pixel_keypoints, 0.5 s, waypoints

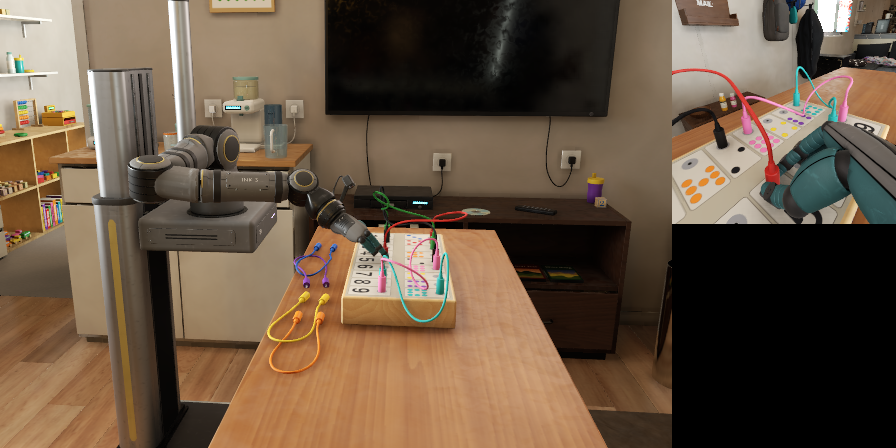R 95 59 1285, 69 62 36, 26 26 -93, 5, tips 16 28 103, 14 52 106, 6 38 53. Base. Camera 465, 0 -97 -26

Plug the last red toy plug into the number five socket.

R503464494537519498543527490t498493500i499508499m499499507 B500500500
